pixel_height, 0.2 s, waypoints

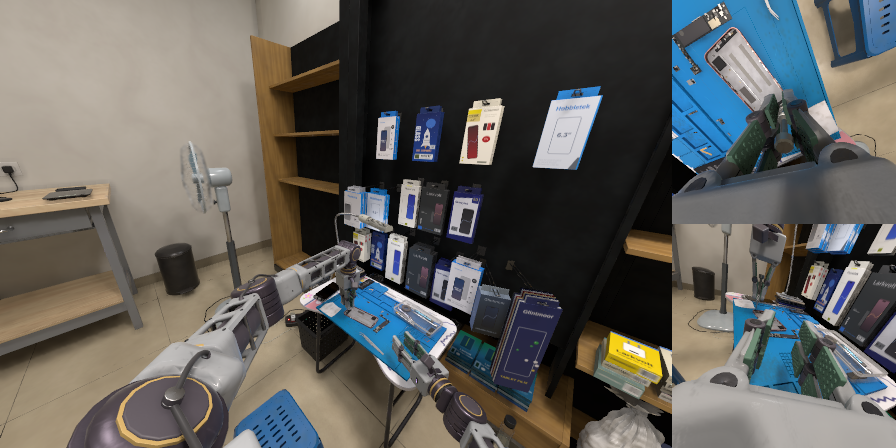R 216 611 556, -35 4 93, 94 0 35, 34. L 47 615 768, 0 100 0, -83 0 -56, 9. Camera 691, 0 34 94, 100 0 0

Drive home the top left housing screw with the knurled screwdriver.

R402342080500500500500 L346300076500500500492
